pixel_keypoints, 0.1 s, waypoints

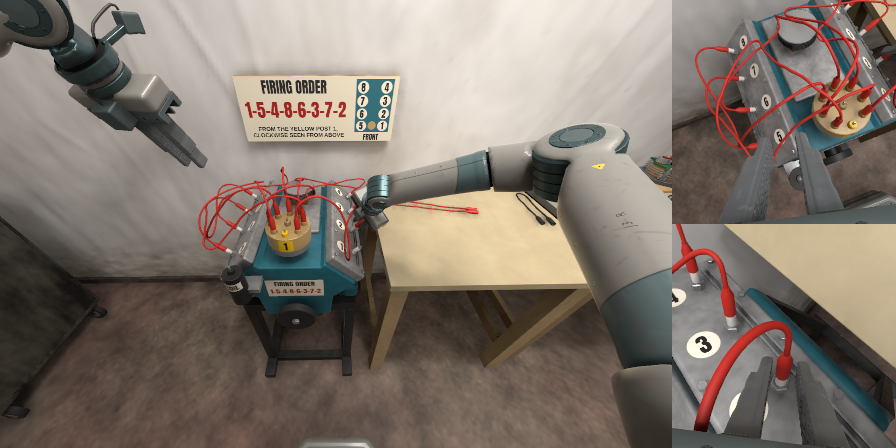R 84 -2 820, -11 30 95, 50 84 -21, 25. L -294 -133 469, 11 38 92, 98 14 -17, 25. Base. Head 0 40. Camera 570, 0 -76 -65

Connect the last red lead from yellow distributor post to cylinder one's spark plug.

R535467425522479436529496435 L305329500 B500500500 E502497
